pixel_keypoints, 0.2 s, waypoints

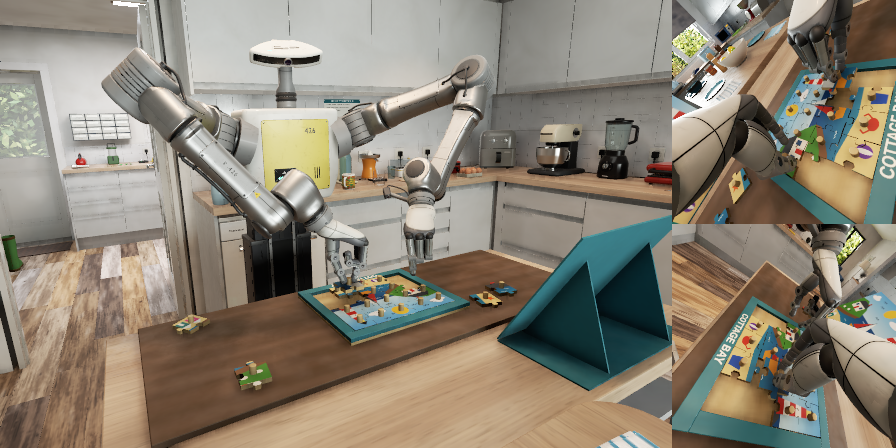R 27 118 892, 5 97 25, 95 -13 29, 0, tips 17 40 135, 17 64 136, 7 47 73, -10 45 65. L 183 102 946, 1 97 23, 17 -23 96, 11, tips 15 -32 134, 17 -70 135, 7 -47 80, -11 -44 71. Base. Camera 412, -3 -97 -24

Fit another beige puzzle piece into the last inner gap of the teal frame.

R514506513513583512521581512t501508498i501493498m500500500r500500500 L603489502599558506604566498t500500500i500500500m499500499r500500499 B500500500
